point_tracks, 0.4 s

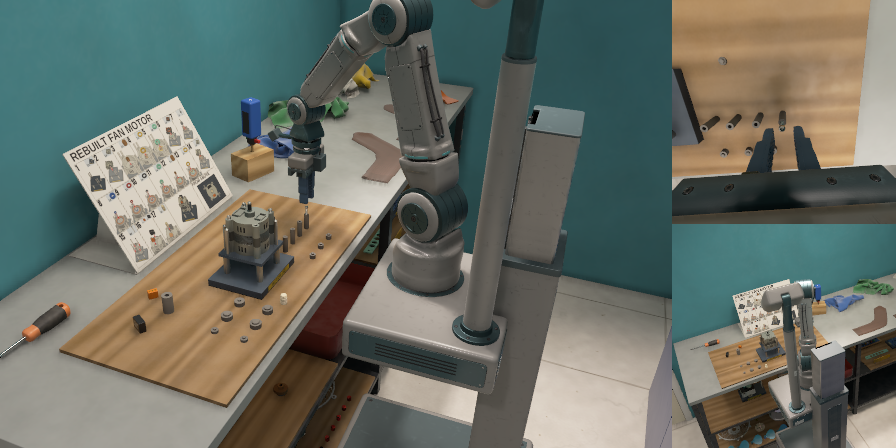R -72 -69 1603, -2 88 48, 37 -44 82, 23. Base. Camera 827, 2 -87 -49
0: (305.5, 149.2, 1.546)
1: (302.1, 198.5, 1.586)
2: (309.3, 191.3, 1.621)
base: (0.000, 0.000, 0.000)

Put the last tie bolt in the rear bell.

0: (305.0, 155.3, 1.551)
1: (301.6, 204.3, 1.592)
2: (308.8, 197.0, 1.626)
